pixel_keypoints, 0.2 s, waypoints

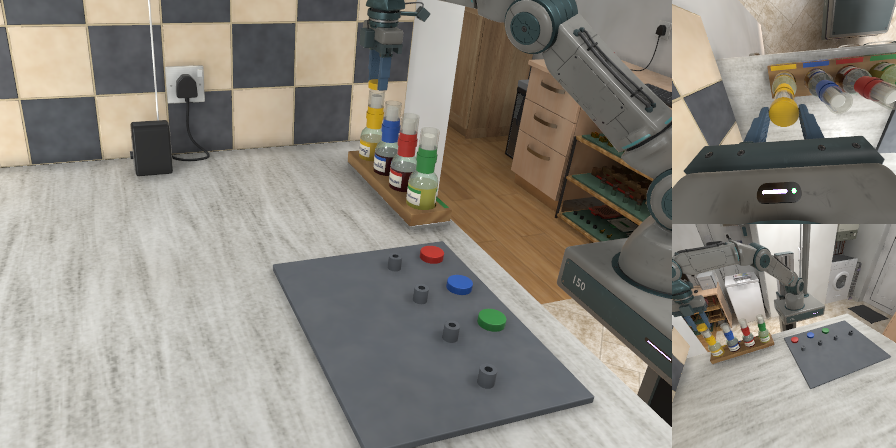R 92 -312 1417, -6 88 48, 34 47 -81, 41. Camera 603, 6 -88 -47

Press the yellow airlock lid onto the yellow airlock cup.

R546205501536282498545292504
